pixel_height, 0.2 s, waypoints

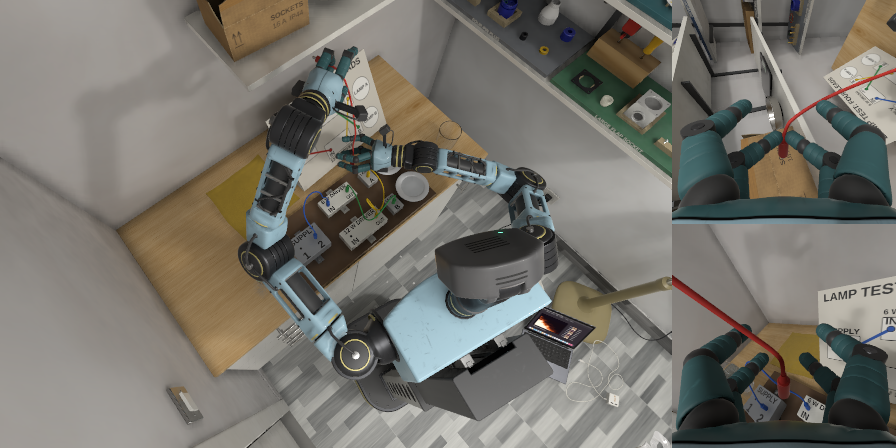R 25 940 567, -98 15 15, 20 40 89, 66, tips 19 -41 131, 19 41 131, -19 25 131, -19 -26 131. L 8 601 550, 32 34 88, -19 94 -29, 66, tips 19 41 131, 19 -41 131, -19 -9 127, -19 9 127. Base. Camera 1260, 0 94 35, 100 0 0

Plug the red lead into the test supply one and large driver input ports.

Rt500500500i500501500m500500500r500500500 L338068659500500500501t500499500i500500500m500513493r500486493 B500500500
